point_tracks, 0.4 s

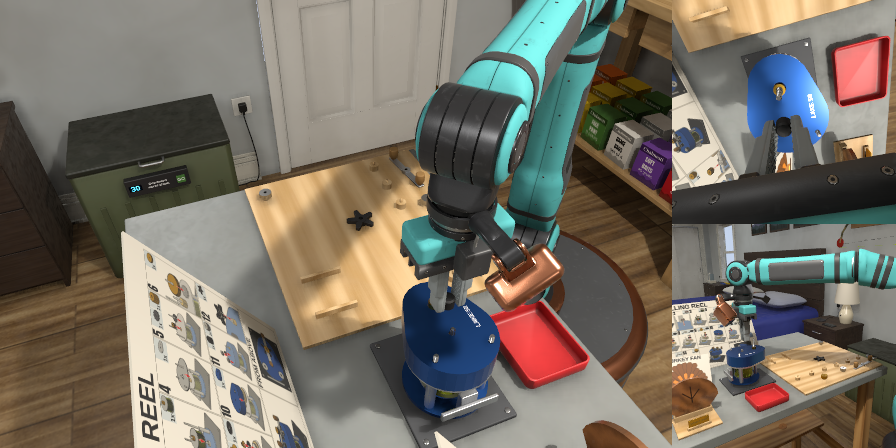R 134 87 619, 5 75 66, 94 -25 21, 17. Camera 1510, -4 -75 -66
0: (457.8, 220.0, 0.541)
1: (433.2, 300.2, 0.615)
2: (460.9, 291.6, 0.623)

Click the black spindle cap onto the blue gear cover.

0: (465.6, 241.7, 0.540)
1: (443.3, 318.9, 0.615)
2: (465.4, 311.5, 0.621)
